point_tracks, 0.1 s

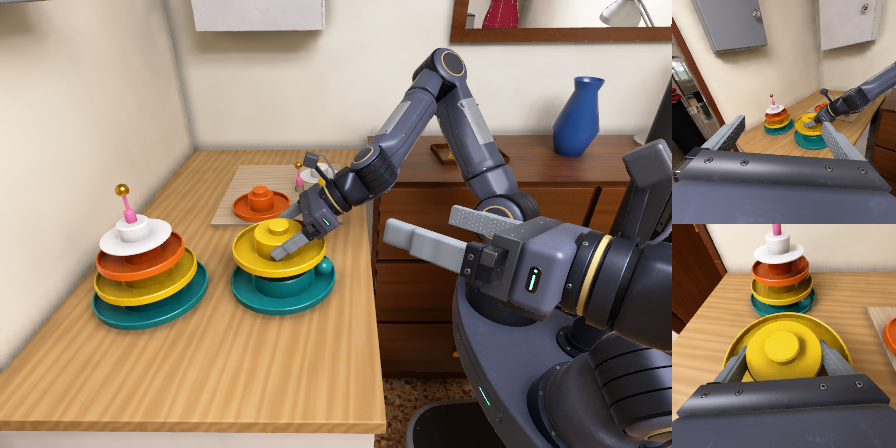R -112 26 782, -81 55 19, -16 -52 84, 93. L 92 1 382, -74 -28 62, 66 -13 74, 110. Base. Camera 526, -1 -86 -52
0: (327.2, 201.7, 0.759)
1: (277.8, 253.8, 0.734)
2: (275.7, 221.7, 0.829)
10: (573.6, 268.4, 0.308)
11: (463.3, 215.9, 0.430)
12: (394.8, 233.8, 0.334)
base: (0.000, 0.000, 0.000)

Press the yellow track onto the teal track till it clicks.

0: (327.9, 208.7, 0.762)
1: (278.9, 259.5, 0.741)
2: (276.4, 229.5, 0.828)
10: (573.2, 268.7, 0.308)
11: (463.1, 216.1, 0.430)
12: (394.6, 234.0, 0.334)
